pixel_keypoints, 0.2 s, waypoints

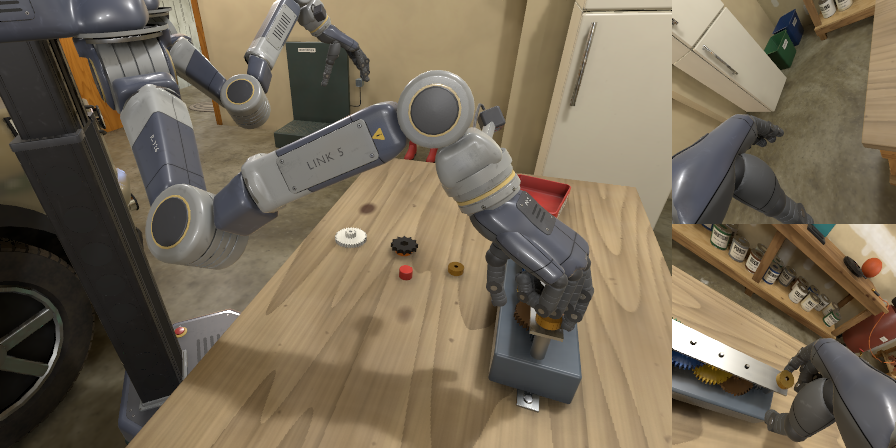R 210 88 432, 7 85 53, 84 24 -49, 32, tips 15 17 124, 13 85 125, 7 43 74, -10 40 66, -21 39 59. L 25 -387 1063, 5 84 54, -95 21 -25, 96, tips 15 12 123, 21 -106 124, 4 -106 125, -13 -107 122, -28 -104 102. Base. Camera 429, -5 -84 -53

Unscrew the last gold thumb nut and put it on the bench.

R706461541662592532706611540t500500500i503489500m499500500r500500500l500500499 L507209502488287502528279502 B500500500
